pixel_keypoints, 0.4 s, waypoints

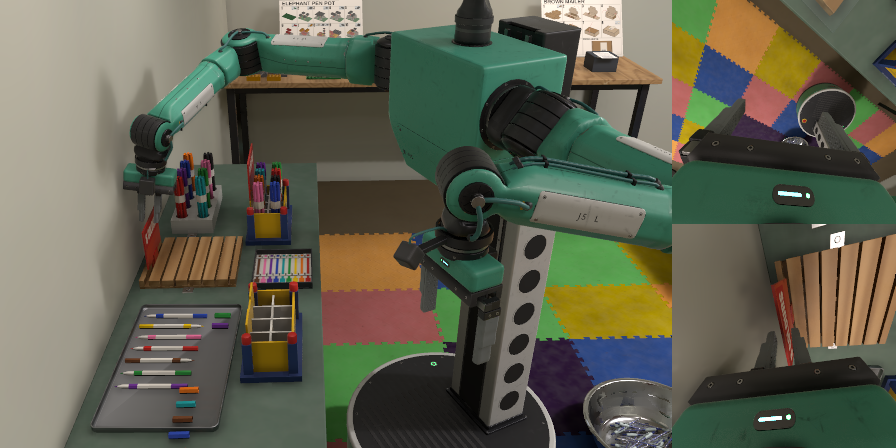R -436 -18 1524, -16 87 47, 99 12 11, 22. L 155 135 859, 0 88 48, -44 -43 79, 110. Base. Camera 850, 0 -88 -48

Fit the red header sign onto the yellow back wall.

R316424504305491504323494504 L624535500 B500500500
